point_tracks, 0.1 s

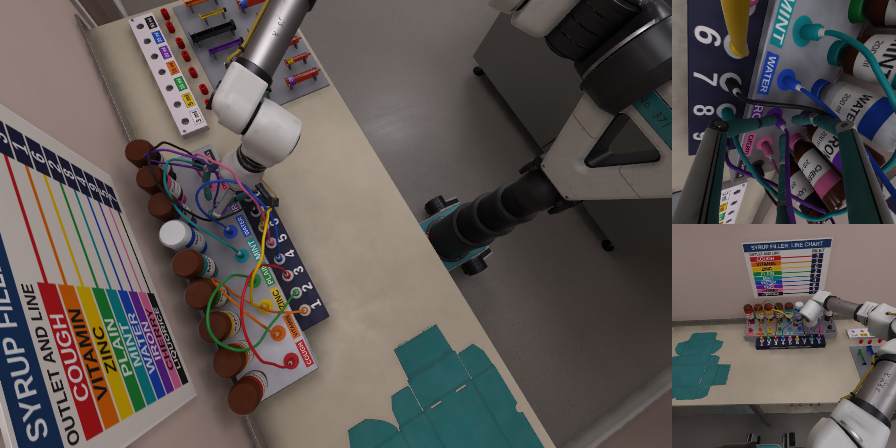R -274 -45 713, -60 35 72, -76 5 -65, 27, tips 0 -20 200, 18 10 200, -18 10 200. Base. Camera 784, 7 -26 -96
0: (233.9, 179.3, 0.627)
1: (224.9, 203.1, 0.729)
2: (204.0, 203.3, 0.698)
3: (0.000, -0.020, 0.200)
4: (0.018, 0.010, 0.200)
5: (-0.018, 0.010, 0.200)
base: (0.000, 0.000, 0.000)

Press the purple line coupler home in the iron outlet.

0: (233.7, 178.7, 0.626)
1: (222.8, 202.6, 0.725)
2: (205.7, 202.7, 0.700)
3: (0.000, -0.015, 0.200)
4: (0.014, 0.007, 0.200)
5: (-0.013, 0.007, 0.200)
